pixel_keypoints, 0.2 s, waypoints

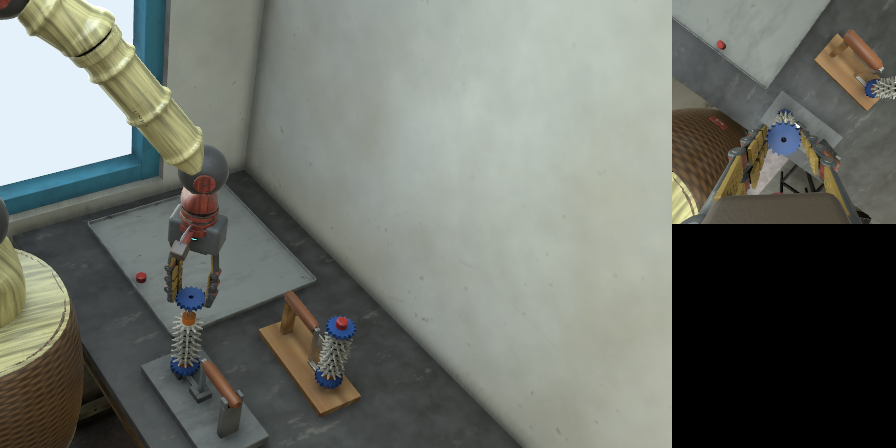R -263 124 1483, -17 76 62, 96 27 -6, 53. Base. Camera 1295, 17 -77 -62

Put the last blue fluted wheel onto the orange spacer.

R360541505339606504372621504 B501500500
